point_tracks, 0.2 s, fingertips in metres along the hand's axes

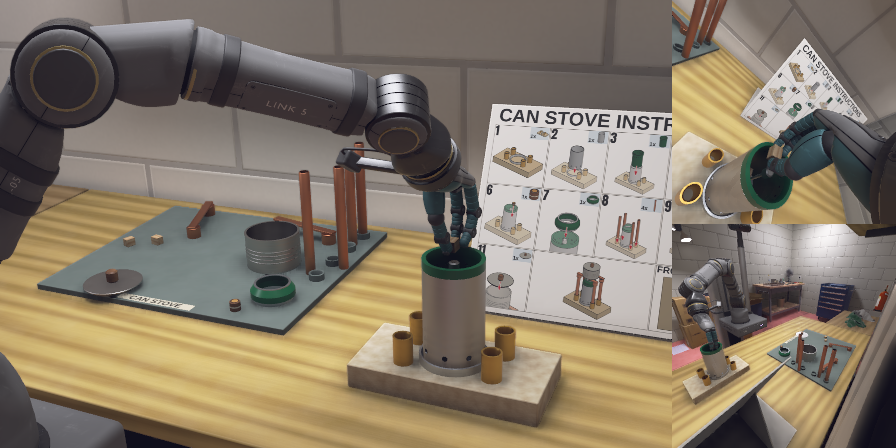R 137 18 1015, 11 90 42, 63 -39 68, 14, tips 12 24 104, 18 52 106, 4 49 106. Base. Camera 573, -5 -93 -36
0: (446.6, 141.9, 0.965)
1: (444.4, 244.3, 1.003)
2: (459.7, 232.9, 1.026)
3 thumb: (0.012, 0.024, 0.104)
4 index: (0.018, 0.052, 0.106)
5 middle: (0.004, 0.049, 0.106)
base: (0.000, 0.000, 0.000)

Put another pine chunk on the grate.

0: (437.9, 125.2, 0.965)
1: (434.6, 229.3, 1.002)
2: (453.1, 216.2, 1.029)
3 thumb: (0.012, 0.021, 0.104)
4 index: (0.018, 0.056, 0.106)
5 middle: (0.004, 0.053, 0.106)
